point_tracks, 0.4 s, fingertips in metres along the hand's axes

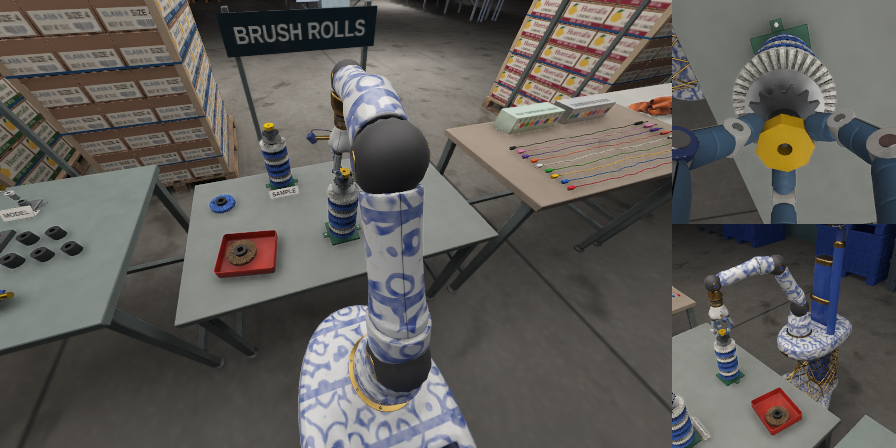R 25 -158 692, 0 64 76, 45 -68 58, 32, tips 0 -24 146, 21 12 145, -21 12 146. Base. Head -17 50. Camera 724, 0 -64 -77
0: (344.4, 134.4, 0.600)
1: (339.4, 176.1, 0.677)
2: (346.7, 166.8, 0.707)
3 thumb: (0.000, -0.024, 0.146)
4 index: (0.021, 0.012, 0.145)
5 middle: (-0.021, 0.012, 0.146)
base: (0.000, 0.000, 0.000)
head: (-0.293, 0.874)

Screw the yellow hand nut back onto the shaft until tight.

0: (344.5, 134.9, 0.601)
1: (337.2, 172.5, 0.691)
2: (348.9, 170.9, 0.696)
3 thumb: (0.000, -0.007, 0.139)
4 index: (0.002, 0.002, 0.136)
5 middle: (-0.002, 0.000, 0.136)
head: (-0.291, 0.873)
